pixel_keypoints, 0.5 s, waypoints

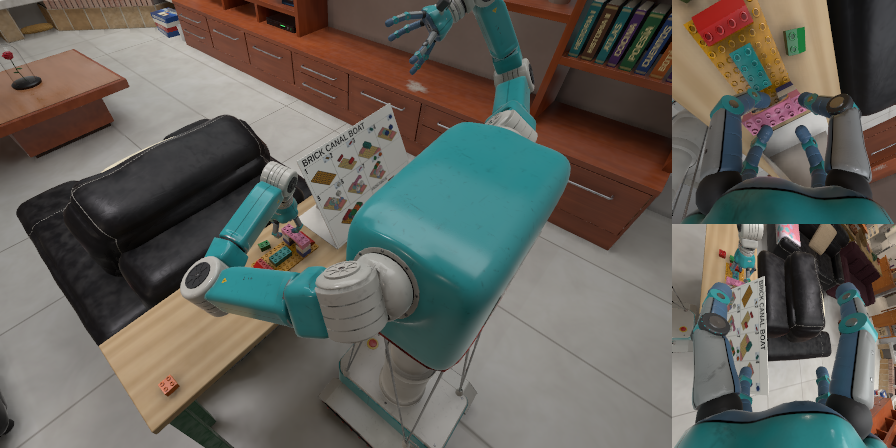R 166 -440 873, -81 53 27, -24 -71 66, 126, tips 0 -73 123, 72 0 123, 0 72 123, -72 0 123. L -149 6 1010, -7 52 85, -92 -37 16, 45, tips 0 30 124, 29 0 123, 0 -29 123, -29 0 123. Base. Camera 858, -2 -67 -74

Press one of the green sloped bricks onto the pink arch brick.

R607187500r500500500 L431477497420508489446506514t500501499i502500500m500498500r498500499 B500500500
